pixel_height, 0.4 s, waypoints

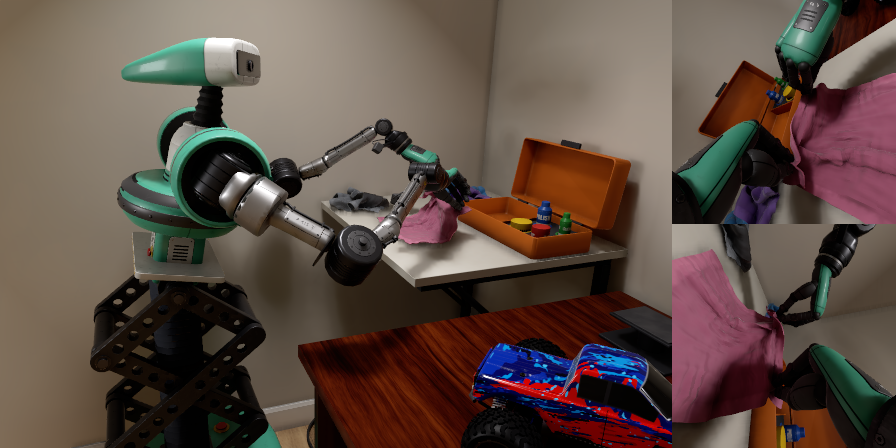R 326 404 1431, 66 72 24, -2 -30 95, 0, tips 15 42 125, 23 51 126, 5 46 125, -12 46 122, -28 49 110. L 275 401 1582, 27 96 10, -84 19 51, 0, tips 14 -42 125, 22 -53 127, 4 -47 124, -13 -47 122, -27 -49 109. Base. Camera 498, 0 31 95, 100 -1 0

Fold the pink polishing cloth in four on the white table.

R448203098500496487501t502516494i498489496m500498499r500501500l500500500 L421187102498501507501t503484494i498512496m500502499r500499500l500499500 B500500500
